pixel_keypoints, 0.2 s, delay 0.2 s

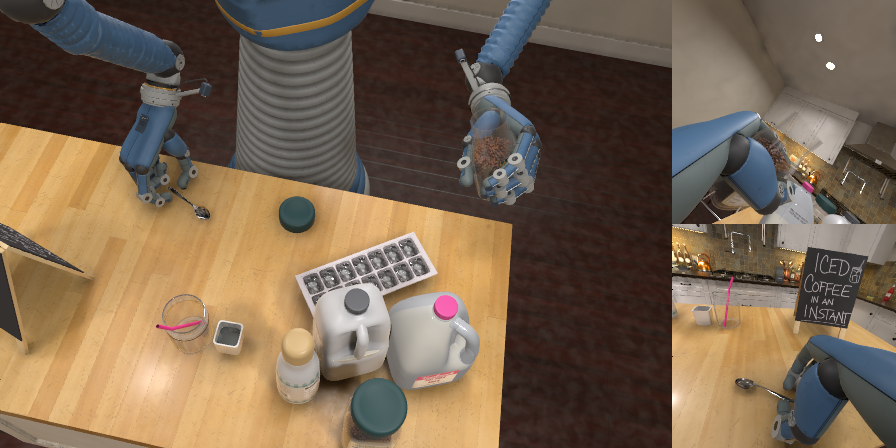R -385 -75 1470, 24 69 68, -65 64 -41, 9, tips 29 50 176, 32 101 179, 10 70 119, -18 64 107. L 282 -85 1193, -54 78 -31, -75 -28 60, 20, tips 27 -49 196, 37 -101 197, 8 -89 198, -22 -100 193. Camera 1246, 5 -51 -86

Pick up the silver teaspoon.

R319397504344449502338459504t500500501i500500500m500500500r500500500 L670365499636431496649435503t503476493i500511497m500505498r500502500
